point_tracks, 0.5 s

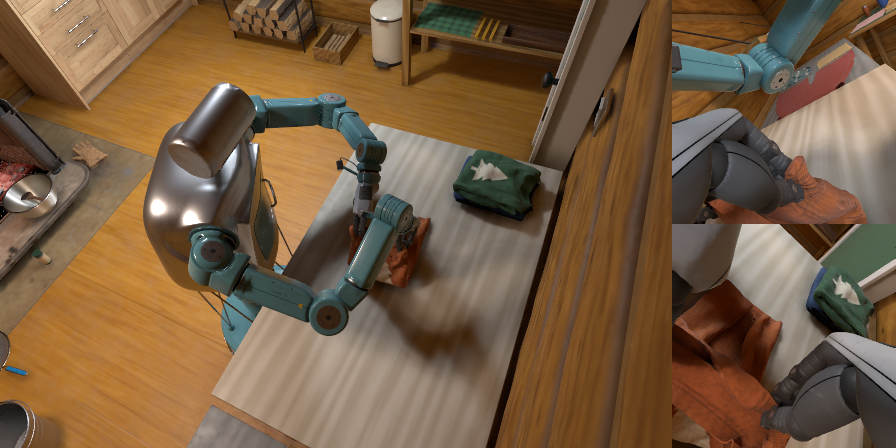R 184 58 1220, -2 75 66, 64 -50 58, 0, tips 16 34 125, 21 49 125, 6 49 125. L 65 17 1263, -4 77 63, 7 -63 78, 0, tips 15 -37 125, 22 -50 126, 7 -51 126. Base. Camera 1223, -11 -55 -83
0: (407.6, 210.8, 1.141)
1: (400.1, 246.2, 1.215)
2: (404.1, 242.3, 1.226)
3: (0.016, 0.034, 0.125)
4: (0.021, 0.049, 0.125)
5: (0.006, 0.049, 0.125)
10: (361.3, 194.5, 1.187)
11: (358.0, 226.7, 1.270)
12: (357.7, 231.2, 1.255)
13: (0.015, -0.037, 0.125)
14: (0.022, -0.050, 0.126)
15: (0.007, -0.051, 0.126)
base: (0.000, 0.000, 0.000)

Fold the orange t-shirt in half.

0: (417.2, 196.6, 1.197)
1: (408.7, 232.9, 1.264)
2: (412.3, 229.6, 1.277)
3: (0.020, 0.074, 0.106)
4: (0.019, 0.026, 0.113)
5: (0.005, 0.038, 0.119)
10: (373.1, 182.0, 1.244)
11: (367.4, 215.7, 1.320)
12: (367.5, 219.4, 1.303)
13: (0.020, -0.075, 0.105)
14: (0.018, -0.025, 0.112)
15: (0.005, -0.037, 0.118)
